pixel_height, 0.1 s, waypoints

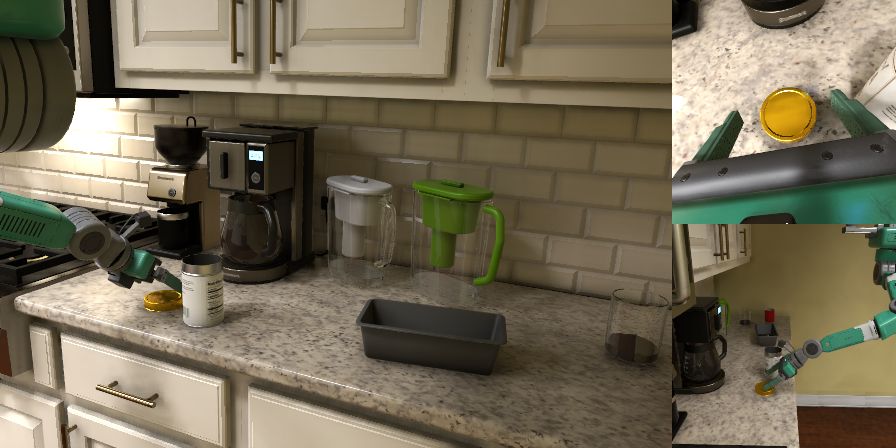R -355 401 1095, 35 64 69, 89 0 -46, 107. Camera 454, 1 24 97, 100 -3 0

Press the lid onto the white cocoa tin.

R161293025500501501500
